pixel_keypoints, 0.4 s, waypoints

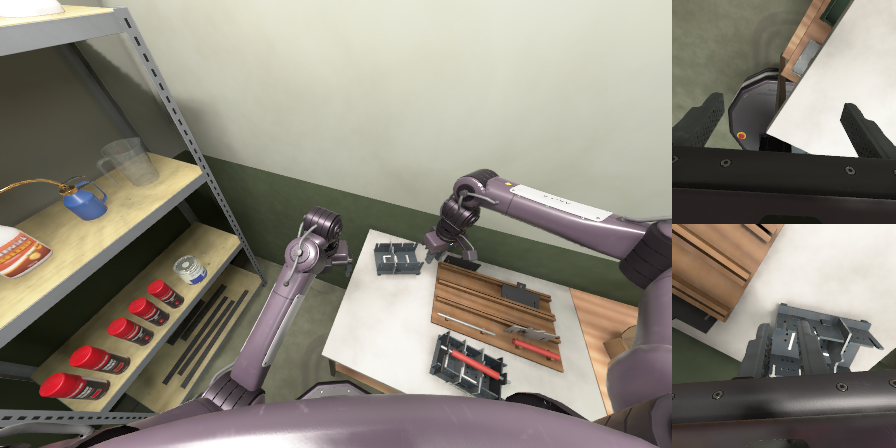R 309 108 710, 0 66 75, -95 24 -20, 23. L -27 138 632, 0 66 76, 100 -5 4, 110. Base. Camera 1452, 0 -65 -76

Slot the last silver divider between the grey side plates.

R660549414641576434635589417 L488535500 B500500500
